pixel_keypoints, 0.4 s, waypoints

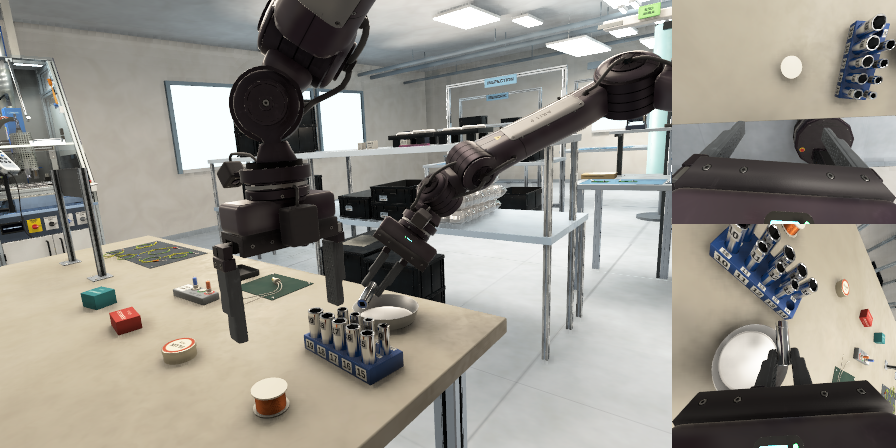R 70 114 767, -59 81 2, -81 -58 8, 19. L -48 91 438, 8 98 19, 78 -18 60, 110. Camera 1133, -8 -98 -19

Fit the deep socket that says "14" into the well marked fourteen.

R563511493524589487518582466 L442459500501600500398656500
